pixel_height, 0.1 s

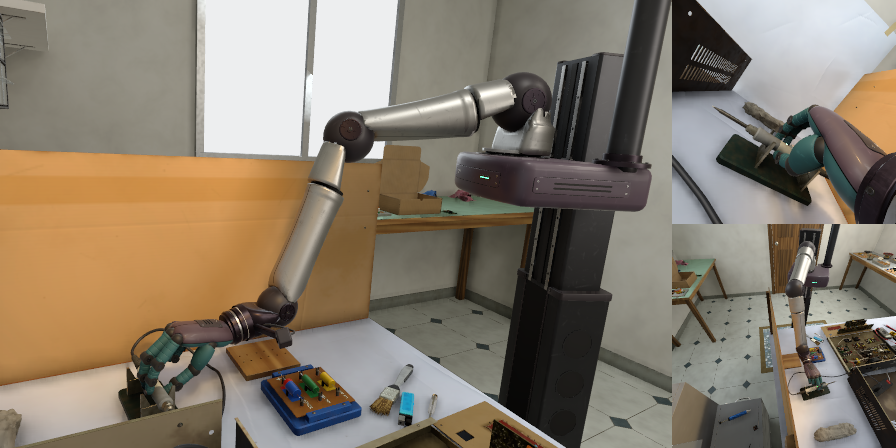R -249 410 643, -50 77 -41, -61 -64 -46, 14, tips 15 33 124, 24 62 126, 7 61 125, -9 41 57, -21 40 52. Base. Camera 465, 1 20 98, 100 -7 0

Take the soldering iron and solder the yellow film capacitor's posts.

R159367088503498501486t503526489i497485495m499487494r499501499l500500500 B500500500
